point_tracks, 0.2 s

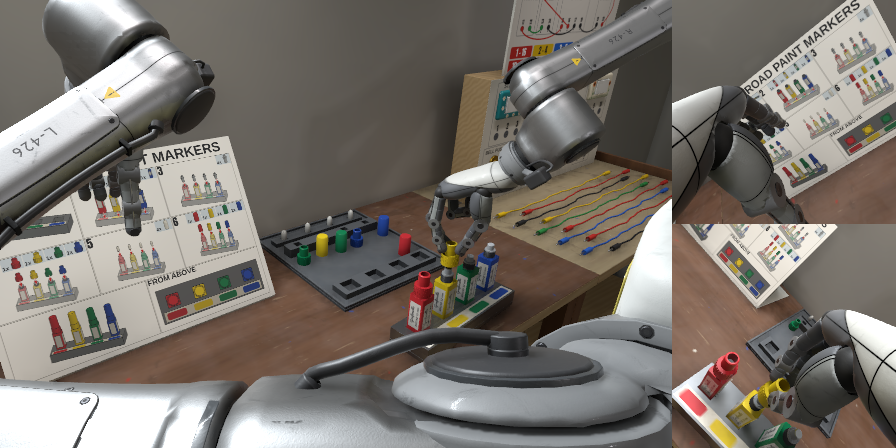R 182 32 783, -7 89 46, -84 -30 44, 9, tips 17 39 134, 26 64 135, 6 64 135, -11 47 60. L -258 -23 610, -3 90 44, 61 36 -70, 104, tips 9 10 133, 25 -112 135, 7 -113 135, -11 -113 131. Base. Camera 530, 3 -90 -44
0: (467.2, 171.5, 0.729)
1: (461.3, 246.6, 0.777)
2: (443.6, 240.7, 0.790)
3: (0.017, 0.039, 0.134)
4: (0.026, 0.064, 0.135)
5: (0.006, 0.064, 0.135)
6: (-0.011, 0.047, 0.060)
10: (104.6, 104.6, 0.557)
11: (139.0, 222.5, 0.566)
12: (106.6, 187.8, 0.653)
13: (0.009, 0.010, 0.133)
14: (0.025, -0.112, 0.135)
15: (0.007, -0.113, 0.135)
16: (-0.011, -0.113, 0.131)
base: (0.000, 0.000, 0.000)

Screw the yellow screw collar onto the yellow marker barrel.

0: (469.0, 178.0, 0.730)
1: (458.8, 251.2, 0.782)
2: (446.7, 246.8, 0.790)
3: (0.016, 0.053, 0.129)
4: (0.024, 0.055, 0.132)
5: (0.006, 0.057, 0.132)
6: (-0.011, 0.046, 0.061)
10: (104.8, 104.6, 0.557)
11: (139.1, 222.5, 0.566)
12: (106.7, 187.8, 0.653)
